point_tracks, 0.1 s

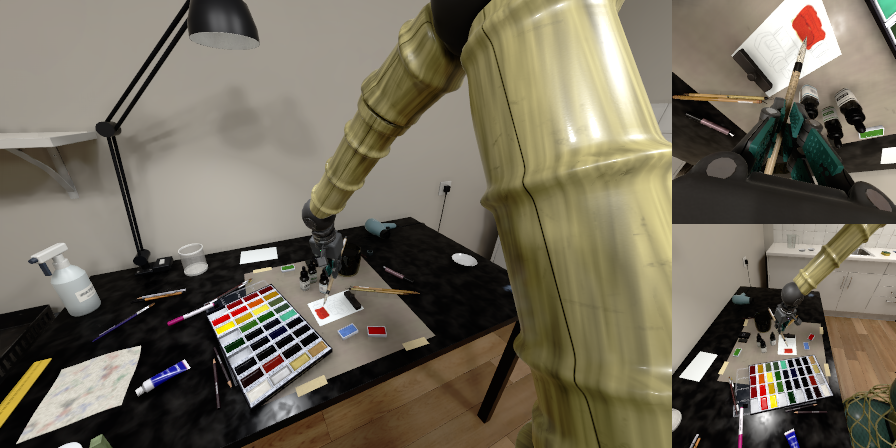R -8 141 764, 15 72 67, -91 -17 38, 10. Base. Camera 561, 0 -91 -42
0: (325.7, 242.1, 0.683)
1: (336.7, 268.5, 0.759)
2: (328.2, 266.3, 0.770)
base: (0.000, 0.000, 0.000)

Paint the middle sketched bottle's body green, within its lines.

0: (325.7, 242.1, 0.683)
1: (335.3, 268.1, 0.761)
2: (329.5, 266.6, 0.768)
